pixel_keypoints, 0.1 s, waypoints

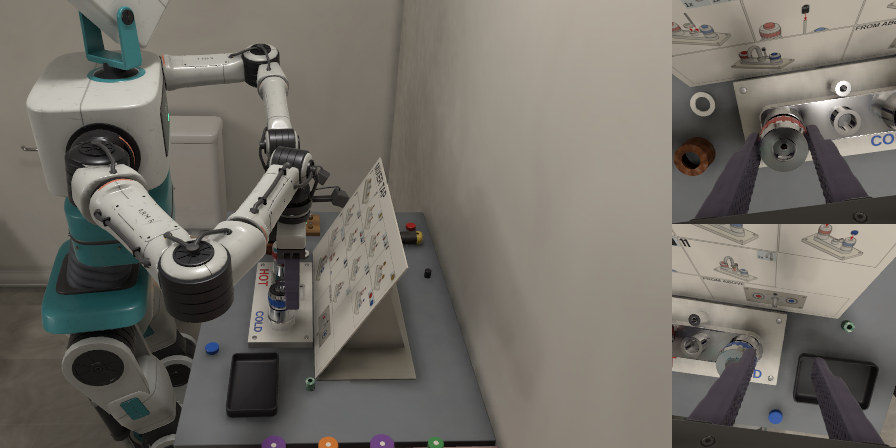R -81 125 1095, -3 84 54, 4 54 -84, 61. L -117 60 1302, -3 85 53, 4 53 -84, 50. Base. Camera 840, 3 -85 -53

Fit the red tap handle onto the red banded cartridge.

R455518502457578501456618501 L446473503446558499447526506 B500500500
